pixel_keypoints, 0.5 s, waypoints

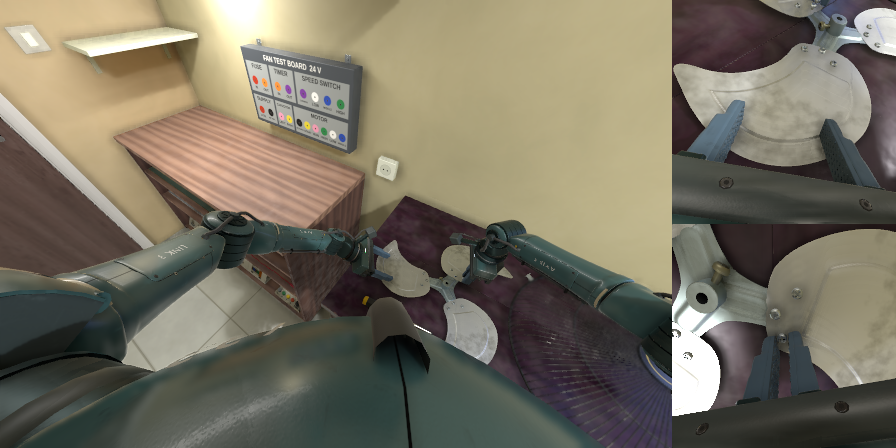R 398 163 688, 0 66 75, 37 -70 62, 11. L 161 134 719, 83 40 38, -6 75 -66, 72. Base. Head 11 49. Camera 1394, 0 -66 -75

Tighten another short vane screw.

R643542510624580513624571505 L518547514549589513546547520 E500499
